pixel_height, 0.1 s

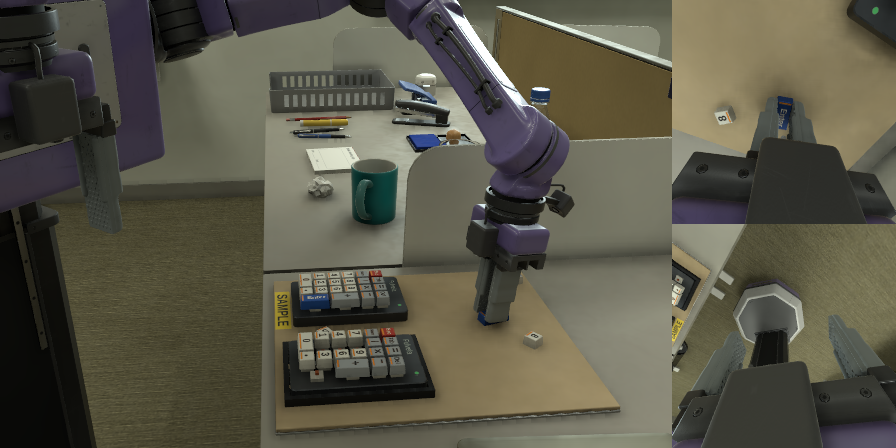R -205 196 421, 0 100 0, -57 0 -82, 94. L 193 438 731, -11 99 -4, -37 0 93, 16. Base. Camera 466, 0 40 91, 100 1 0

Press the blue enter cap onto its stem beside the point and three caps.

R040238270 L491306029500500500499 B500500500
